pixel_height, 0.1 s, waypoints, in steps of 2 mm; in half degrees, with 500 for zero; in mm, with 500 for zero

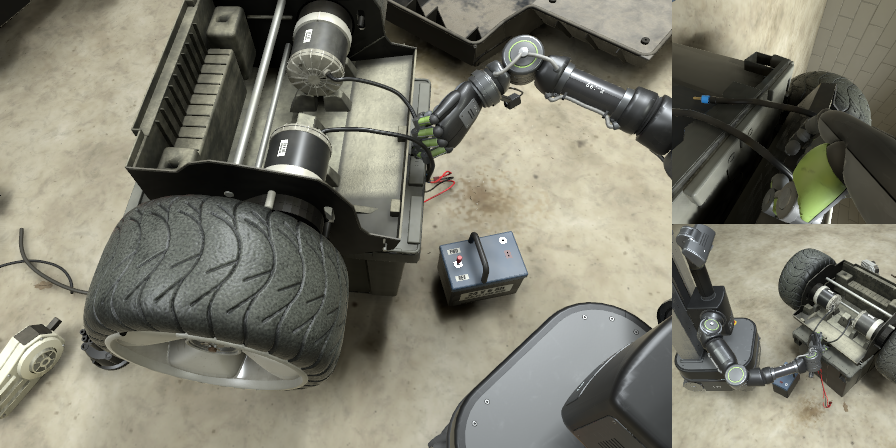R 61 758 571, -85 48 23, -26 1 -97, 16, tips 18 28 98, 20 71 98, 6 50 71, -12 46 64, -26 44 58. Camera 1119, -9 88 47, 99 10 0

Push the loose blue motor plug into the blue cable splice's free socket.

R418140179500500500499t500500500i500500500m500500500r500500500l500500500
